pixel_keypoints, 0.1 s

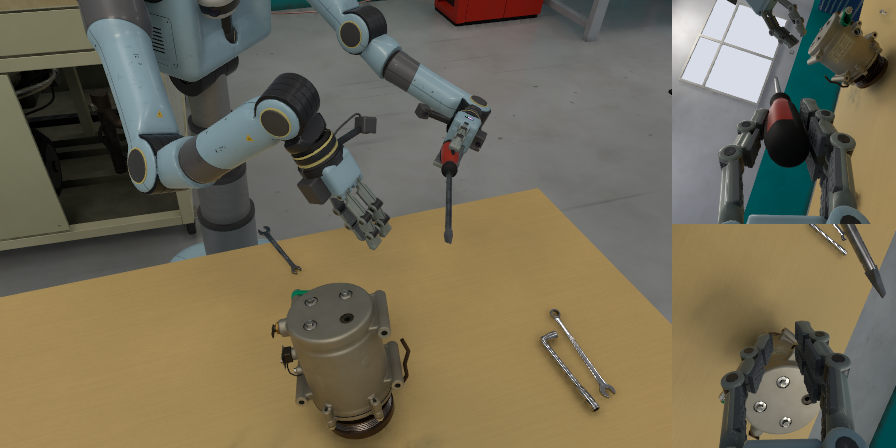R 51 15 817, 49 72 49, 64 9 -76, 23. L 211 -125 1020, -36 49 -79, -29 75 60, 30. Camera 824, 1 -76 -65

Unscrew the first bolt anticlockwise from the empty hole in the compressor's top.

R488430451514529454525546446 L624363500610404491615390508
